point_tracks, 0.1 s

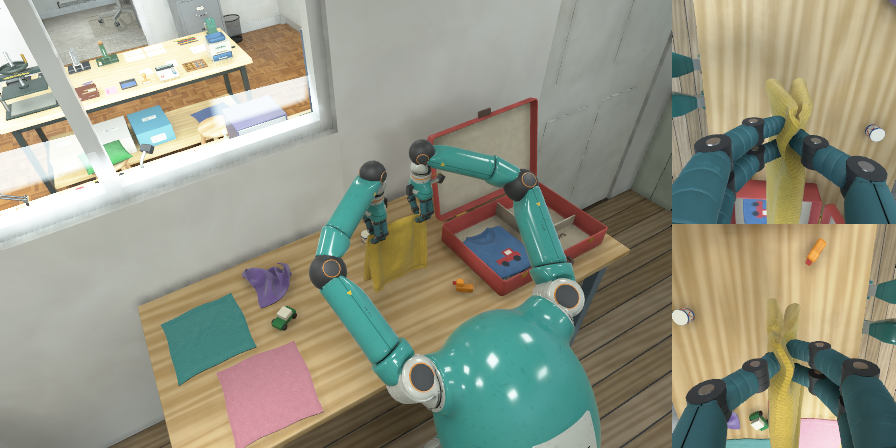R 259 -27 1447, 9 73 67, 47 57 -68, 2, tips 0 -10 145, 12 10 146, -12 9 146. L 118 39 1402, 8 74 67, -48 -56 68, 0, tips 0 11 144, 12 -6 146, -12 -6 146. Base. Camera 1334, -9 -74 -67
0: (419.3, 184.0, 1.366)
1: (415.8, 212.4, 1.455)
2: (420.0, 216.4, 1.440)
3: (0.000, -0.010, 0.145)
4: (0.012, 0.010, 0.146)
5: (-0.012, 0.009, 0.146)
10: (372.9, 205.4, 1.321)
11: (372.2, 233.8, 1.409)
12: (375.7, 237.7, 1.395)
13: (0.000, 0.011, 0.144)
14: (0.012, -0.006, 0.146)
15: (-0.012, -0.006, 0.146)
base: (0.000, 0.000, 0.000)

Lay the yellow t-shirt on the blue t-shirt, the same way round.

0: (419.4, 183.9, 1.367)
1: (416.1, 212.6, 1.454)
2: (419.9, 216.1, 1.441)
3: (0.000, 0.019, 0.127)
4: (0.012, -0.014, 0.134)
5: (-0.012, -0.012, 0.134)
10: (373.1, 205.3, 1.321)
11: (372.3, 233.8, 1.408)
12: (375.8, 237.6, 1.395)
13: (0.000, -0.015, 0.129)
14: (0.012, 0.017, 0.133)
15: (-0.012, 0.017, 0.133)
base: (0.000, -0.006, 0.000)
